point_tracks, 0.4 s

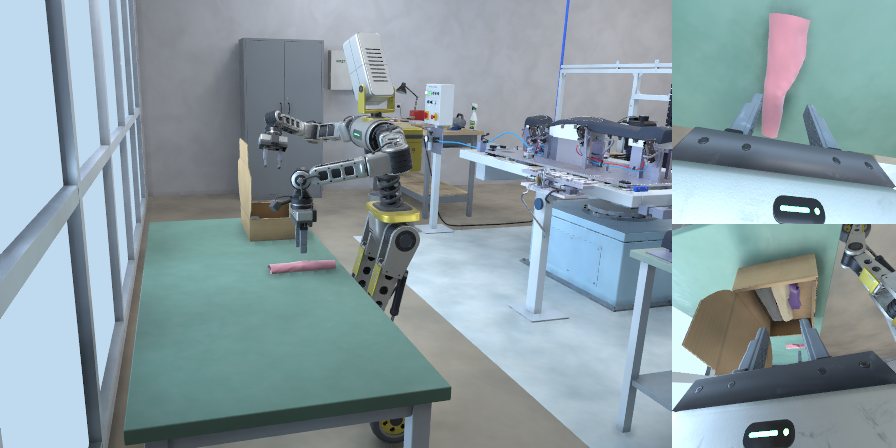R -255 -239 2371, 1 95 -32, 95 9 28, 44. L -106 67 1794, -2 97 25, -25 -24 94, 58. Base. Camera 580, 2 -97 -25
0: (272.2, 136.7, 2.409)
1: (263.6, 162.6, 2.361)
2: (279.3, 164.5, 2.380)
10: (300.2, 206.6, 1.764)
11: (297.7, 241.6, 1.831)
12: (302.6, 248.8, 1.758)
base: (0.000, 0.000, 0.000)

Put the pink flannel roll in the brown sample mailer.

0: (272.2, 136.7, 2.409)
1: (263.6, 162.7, 2.362)
2: (279.3, 164.5, 2.380)
10: (300.5, 208.8, 1.763)
11: (297.8, 243.8, 1.829)
12: (303.0, 251.0, 1.756)
base: (0.000, 0.000, -0.001)
